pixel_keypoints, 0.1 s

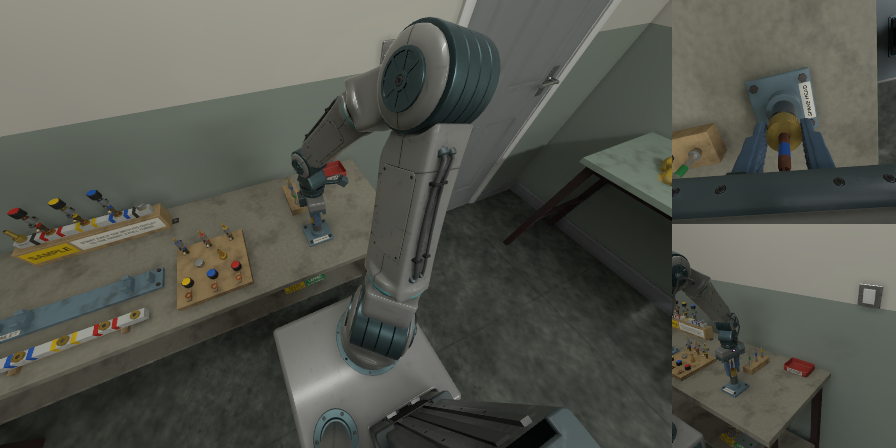R -64 -22 729, 1 60 80, 26 77 -59, 33. Camera 664, 0 -60 -80

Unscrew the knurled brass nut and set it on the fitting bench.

R476449502475484493484494510
